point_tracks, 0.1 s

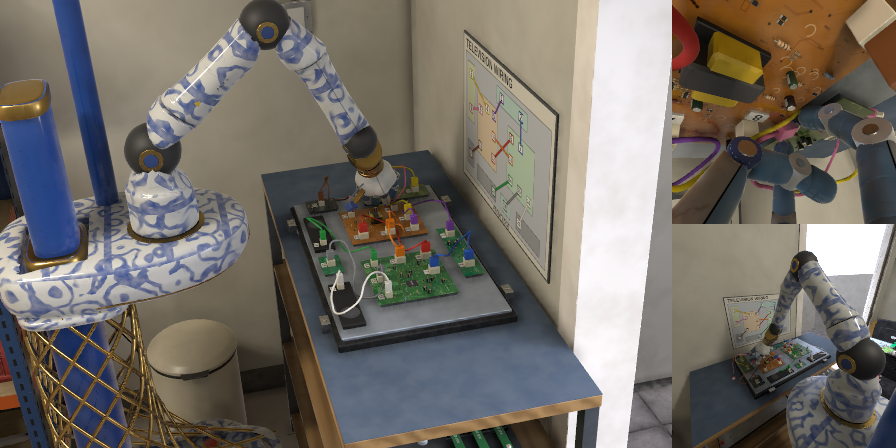R 114 -52 2146, 26 48 84, -38 -75 54, 33, tips 0 28 102, 19 11 146, -20 11 147. Base. Camera 1053, -6 -87 -49
0: (372.8, 173.1, 2.045)
1: (389.3, 209.0, 2.131)
2: (379.8, 192.2, 2.160)
3: (0.000, 0.028, 0.102)
4: (0.019, 0.011, 0.146)
5: (-0.020, 0.011, 0.147)
base: (0.000, 0.000, 0.000)

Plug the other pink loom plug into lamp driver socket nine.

0: (372.9, 173.2, 2.045)
1: (389.3, 209.0, 2.132)
2: (380.0, 192.4, 2.160)
4: (0.015, 0.009, 0.147)
5: (-0.016, 0.009, 0.147)
